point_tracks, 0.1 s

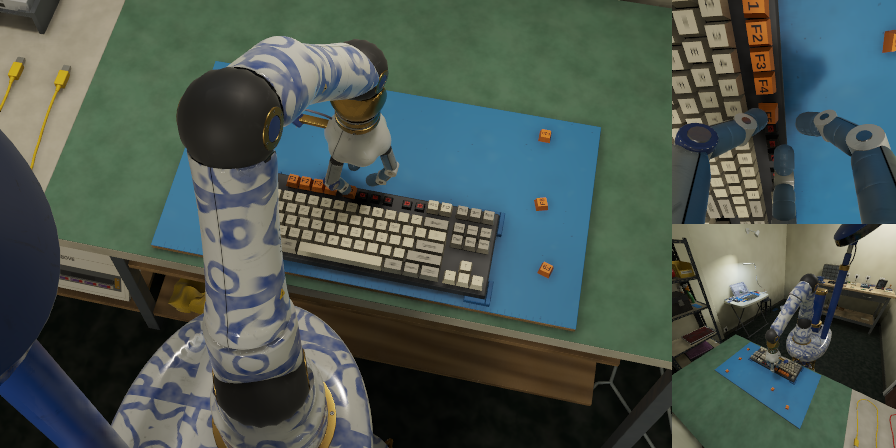R 32 -71 1397, 2 46 89, 72 -62 31, 27, tips 0 -24 149, 17 10 147, -17 10 146. Base. Camera 2132, -3 -46 -89
0: (356.6, 128.3, 1.291)
1: (345.1, 183.7, 1.390)
2: (368.3, 164.3, 1.404)
3: (0.000, -0.024, 0.149)
4: (0.017, 0.010, 0.147)
5: (-0.017, 0.010, 0.146)
base: (0.000, 0.000, 0.000)

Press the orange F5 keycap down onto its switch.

0: (352.8, 116.5, 1.289)
1: (340.7, 170.6, 1.390)
2: (366.8, 155.0, 1.401)
3: (0.000, -0.021, 0.147)
5: (-0.018, 0.010, 0.146)
